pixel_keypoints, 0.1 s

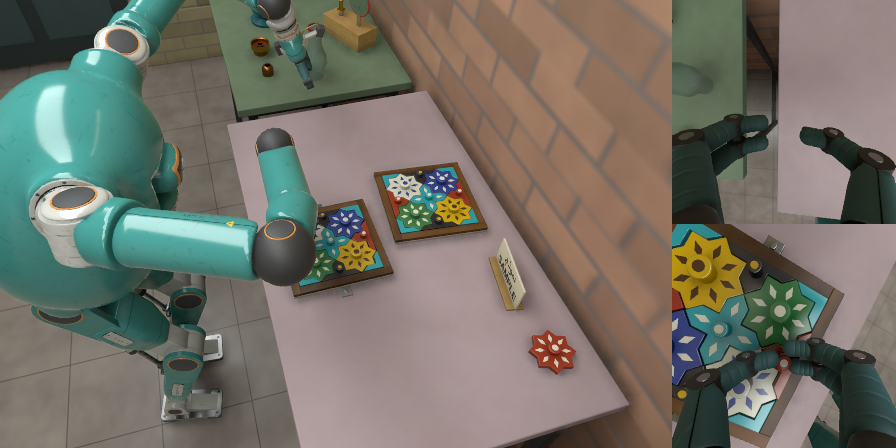R -76 53 1082, 16 84 52, -68 48 -55, 6, tips 0 -14 130, 12 7 129, -12 12 131. L -71 -374 1311, 27 45 85, 24 82 -51, 30, tips 0 24 129, 12 -23 131, -12 -23 130. Camera 1742, 1 -63 -77

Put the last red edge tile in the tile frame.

R451466504467534502460542505t500503498i500500500m500494497 L455228500473288502469273499i500501500m500500500
